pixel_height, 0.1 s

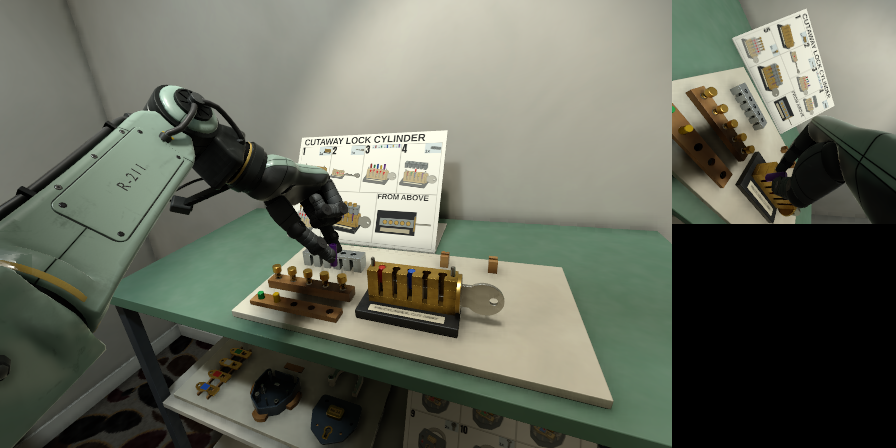R -29 209 444, 49 86 -15, 41 -7 91, 0, tips 19 42 149, 22 67 151, 8 54 76, -13 52 68. Camera 358, -4 36 93, 100 10 0

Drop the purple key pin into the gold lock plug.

R358241156500500499500t501511497i501489496m500500501r500500500
